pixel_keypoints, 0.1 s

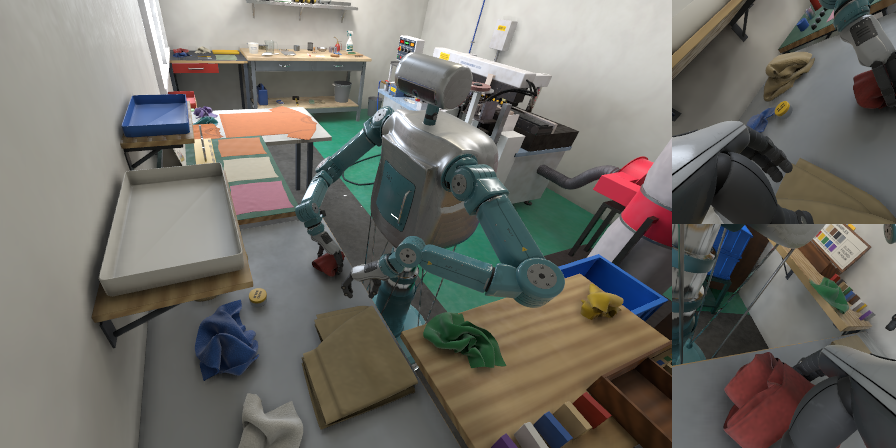R -25 149 1215, -6 81 59, 75 42 -50, 87, tips 16 -3 125, 21 96 126, 4 101 125. L 74 204 942, -8 80 59, 99 13 -5, 45, tips 15 -17 124, 21 -77 126, 4 -77 125. Base. Camera 860, 7 -80 -59

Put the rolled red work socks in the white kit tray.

R494520500484549496501565504t499511500i500490500m500488500 L529557500534604500514599500t500501500i500500500m500499500 B500500500
